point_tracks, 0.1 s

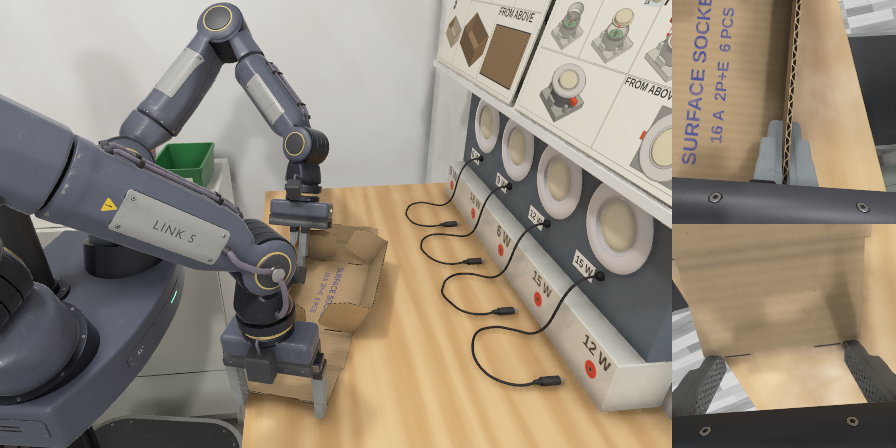R -73 232 610, 6 88 47, 97 6 -23, 98. L -73 77 880, -8 99 8, -98 -9 20, 2. Base. Camera 517, -1 -87 -49
0: (268.1, 328.4, 0.554)
1: (238.3, 392.6, 0.624)
2: (322.9, 405.7, 0.596)
10: (301.3, 200.4, 0.870)
11: (291.3, 262.7, 0.882)
12: (302.5, 264.0, 0.877)
base: (0.000, 0.000, 0.000)

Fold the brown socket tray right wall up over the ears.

0: (273.0, 326.4, 0.552)
1: (240.0, 386.9, 0.625)
2: (324.0, 404.4, 0.597)
10: (301.2, 203.2, 0.874)
11: (291.3, 265.5, 0.883)
12: (301.4, 266.6, 0.879)
